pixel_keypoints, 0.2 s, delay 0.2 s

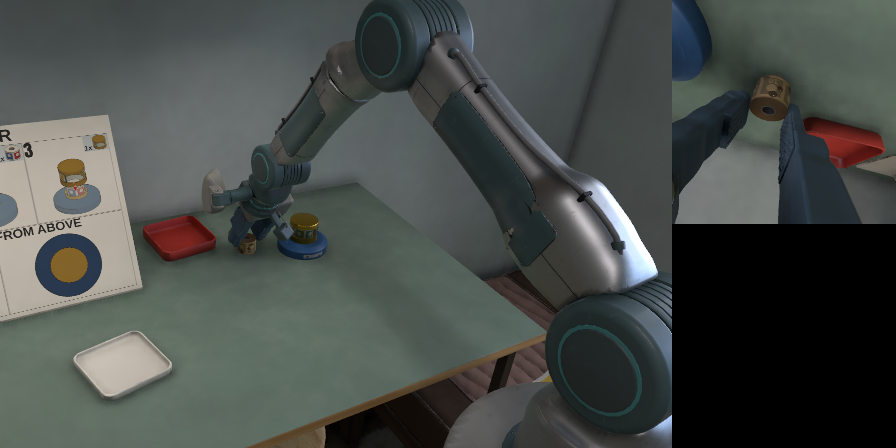R -188 24 1285, -40 48 78, -81 21 -54, 34. Base. Camera 1553, 11 -86 -50

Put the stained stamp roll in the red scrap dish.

R392445488385490487362499488 B500500500
